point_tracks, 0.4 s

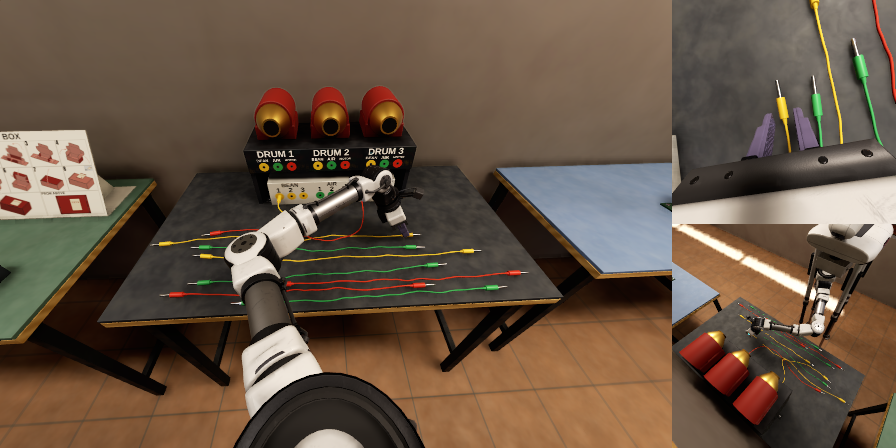R 217 18 767, 49 61 62, 8 68 -73, 27. Base. Head -4 44. Camera 1381, 0 -72 -69
0: (389.5, 203.9, 0.692)
1: (400.5, 223.5, 0.784)
2: (404.8, 233.7, 0.750)
base: (0.000, 0.000, 0.000)
head: (-0.063, 0.765)

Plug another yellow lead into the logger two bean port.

0: (392.7, 209.1, 0.707)
1: (403.2, 227.6, 0.799)
2: (407.5, 237.8, 0.765)
